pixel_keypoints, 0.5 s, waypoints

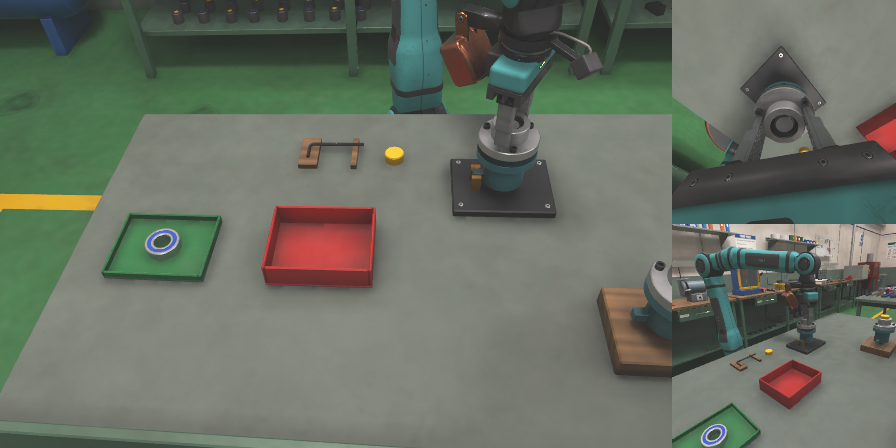R 248 -138 843, 7 68 73, -56 63 -53, 52. Camera 662, -7 -68 -73

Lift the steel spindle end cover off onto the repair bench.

R693185438687294443669329447
